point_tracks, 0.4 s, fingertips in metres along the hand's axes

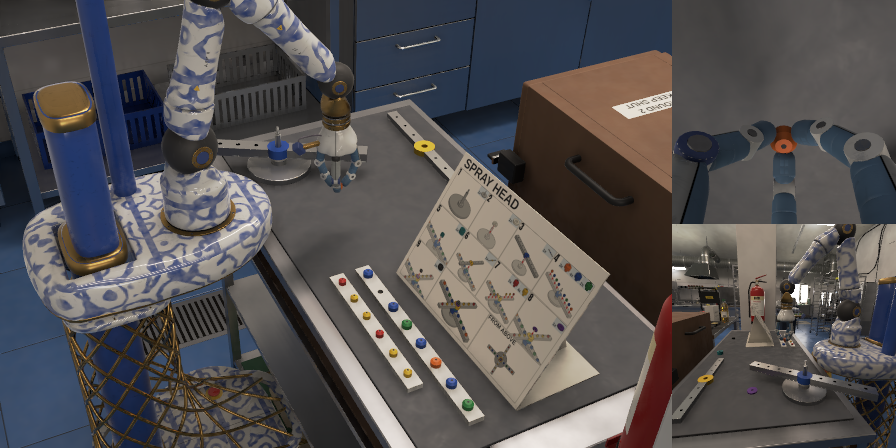R 3 -92 1882, 1 79 61, 6 -61 79, 16, tips 0 -16 146, 14 7 147, -15 9 147. Base. Camera 1206, 0 -79 -61
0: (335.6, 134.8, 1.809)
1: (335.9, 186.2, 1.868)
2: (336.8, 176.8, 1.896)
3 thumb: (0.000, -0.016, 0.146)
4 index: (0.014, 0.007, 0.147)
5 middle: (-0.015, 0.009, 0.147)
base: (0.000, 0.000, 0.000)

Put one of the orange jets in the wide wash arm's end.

0: (312.7, 106.5, 1.863)
1: (313.9, 155.2, 1.929)
2: (313.6, 150.0, 1.946)
3 thumb: (0.000, -0.010, 0.144)
4 index: (0.006, 0.003, 0.143)
5 middle: (-0.007, 0.003, 0.143)
